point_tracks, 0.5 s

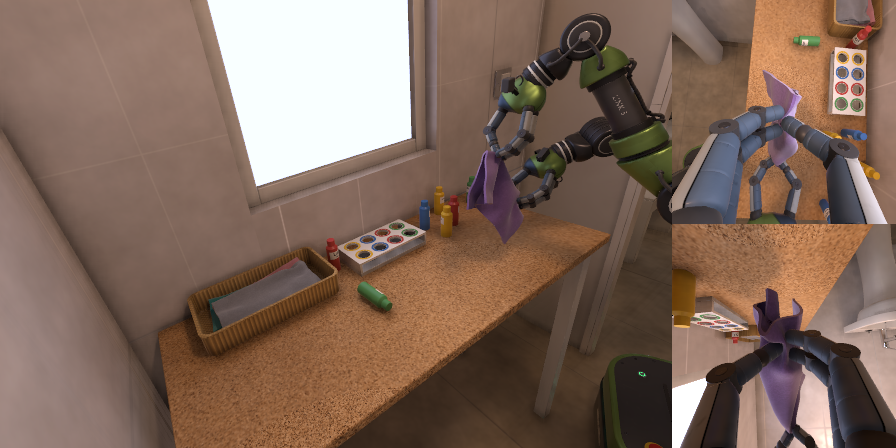R 450 -59 797, -64 76 -9, 52 33 -79, 3, tips 0 -9 143, 12 9 144, -12 11 145. L 351 -155 693, -30 93 20, -52 -34 78, 0, tips 0 6 142, 12 -9 145, -12 -8 145. Base. Camera 517, -13 -88 -45
0: (545.4, 162.9, 0.808)
1: (513.0, 198.0, 0.806)
2: (521.8, 200.5, 0.788)
3: (0.000, -0.009, 0.143)
4: (0.012, 0.009, 0.144)
5: (-0.012, 0.011, 0.145)
10: (522.2, 93.9, 0.669)
11: (494.5, 149.8, 0.701)
12: (503.1, 151.3, 0.685)
13: (0.000, 0.006, 0.142)
14: (0.012, -0.009, 0.145)
15: (-0.012, -0.008, 0.145)
base: (0.000, 0.000, 0.000)

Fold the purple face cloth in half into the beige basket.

0: (541.6, 166.6, 0.810)
1: (509.4, 199.3, 0.798)
2: (517.2, 201.5, 0.783)
3: (0.000, 0.005, 0.135)
4: (0.012, -0.001, 0.140)
5: (-0.012, -0.001, 0.140)
10: (521.7, 91.0, 0.668)
11: (493.3, 146.4, 0.696)
12: (502.0, 147.7, 0.680)
13: (0.000, -0.003, 0.138)
14: (0.012, 0.000, 0.142)
15: (-0.012, 0.000, 0.141)
